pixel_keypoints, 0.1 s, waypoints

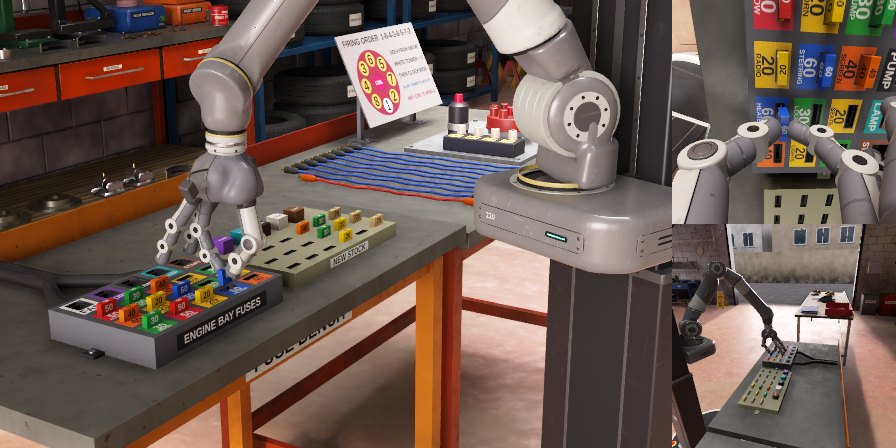R -166 58 1552, -4 95 32, -84 -20 50, 4, tips 0 -14 175, 30 100 175, 0 13 177, -30 96 176. Base. Camera 563, -2 -96 -29

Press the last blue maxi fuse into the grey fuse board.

R392447500396562502386558500t500533481i500502499m500453467r500503499 B500500500
